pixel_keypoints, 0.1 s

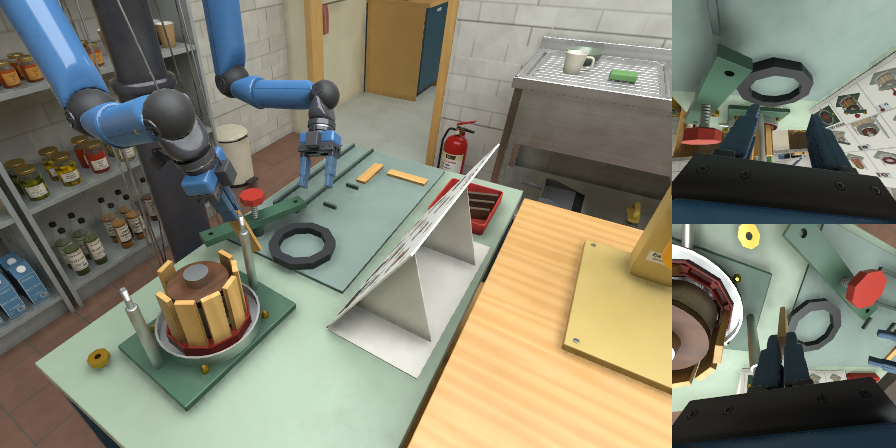R -205 -24 761, 22 64 73, 8 -76 64, 9. L -48 -101 954, -9 99 -11, 91 3 -41, 58. Base. Camera 1420, -1 -80 -60

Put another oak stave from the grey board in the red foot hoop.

R351414496371502474374492474 L497358532507429552481427552 B500500500
